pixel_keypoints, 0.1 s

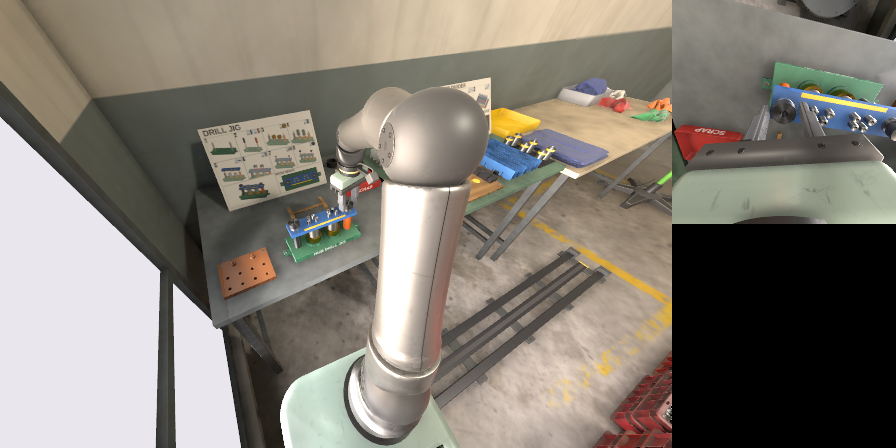R 39 -66 718, 0 69 72, -73 50 -48, 43. Base. Head -22 46. Camera 599, 0 -69 -72

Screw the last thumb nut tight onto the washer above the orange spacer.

R513420500514459507508478492 B500500500 E500500
